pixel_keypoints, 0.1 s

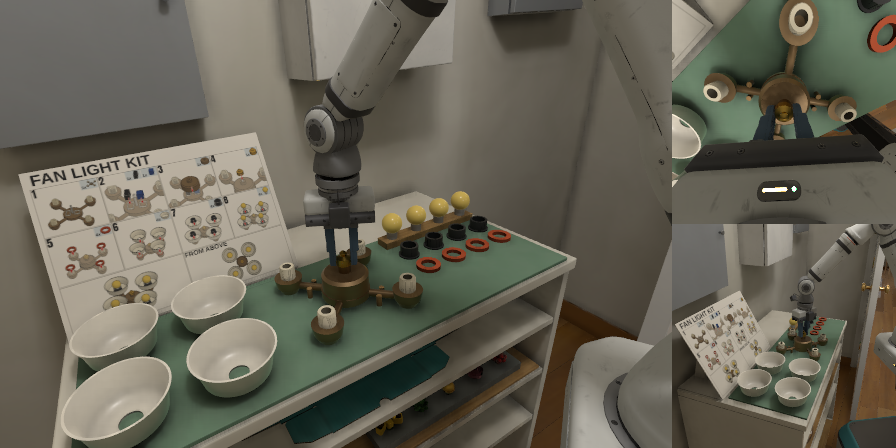R 13 57 664, 7 90 44, 100 -6 -4, 25. Base. Camera 429, -7 -90 -43

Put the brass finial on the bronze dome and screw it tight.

R501451500501547502512548497 B500500500
